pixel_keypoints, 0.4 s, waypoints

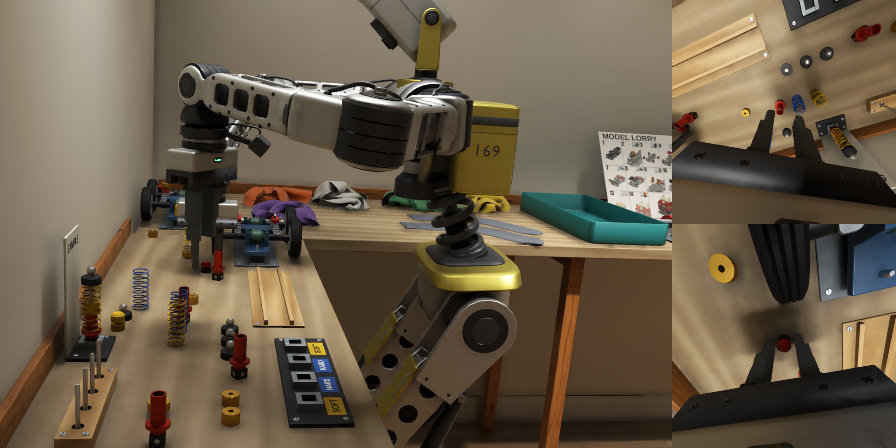R -249 74 1338, -7 98 21, 99 4 16, 29. L -197 10 1025, -7 98 20, -42 16 -89, 26. Base. Camera 384, 7 -98 -21

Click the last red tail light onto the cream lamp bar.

R371464500364555502375557498 L368387500 B500500500
